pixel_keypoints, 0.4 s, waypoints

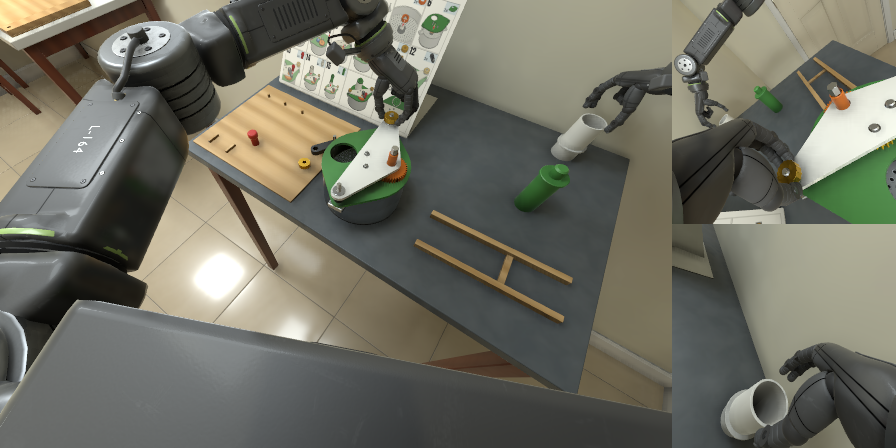R 553 -228 563, 0 49 87, -3 -87 49, 63, tips 13 2 104, 20 77 106, 5 77 105, -9 33 55, -18 33 50. L 107 -212 527, 1 50 87, -92 -33 19, 21, tips 13 -23 104, 20 -57 105, 5 -57 105, -9 -36 47, -18 -35 42. Base. Head 10 60. Camera 487, 0 -50 -87

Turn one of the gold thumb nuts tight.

R821247499773358496751316502t500500500i501500500r500500500l500500500 L566241498544334497562341498t500500500i500500500m500499500r500500500l500500500 B500500500
